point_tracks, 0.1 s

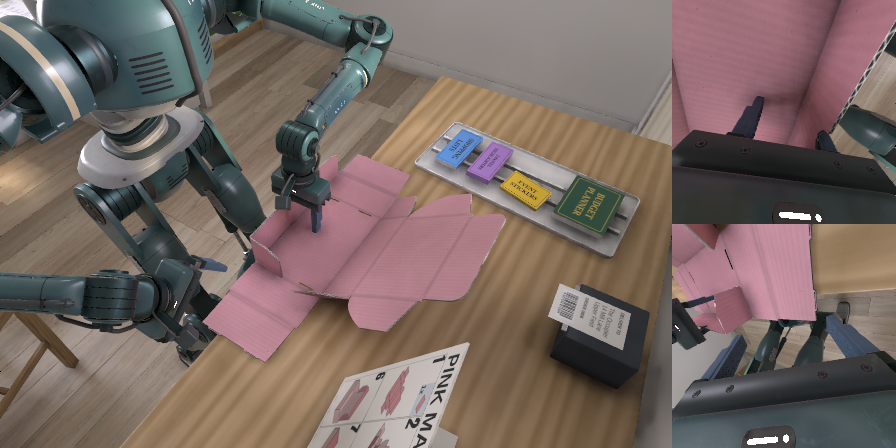R -225 128 797, 31 16 94, -42 91 -1, 110. L -68 -8 983, 0 66 75, -85 -39 35, 54. Base. Camera 744, 0 -66 -75
0: (155.7, 297.3, 0.684)
1: (219.3, 263.5, 0.798)
2: (186.8, 332.9, 0.796)
10: (299.1, 177.0, 0.893)
11: (288.1, 212.3, 0.996)
12: (317.2, 225.9, 0.970)
base: (0.000, 0.000, 0.000)

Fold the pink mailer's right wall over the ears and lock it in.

0: (156.1, 297.9, 0.684)
1: (219.6, 264.0, 0.797)
2: (187.0, 333.3, 0.795)
10: (300.8, 181.1, 0.900)
11: (288.3, 214.6, 1.003)
12: (317.2, 228.9, 0.979)
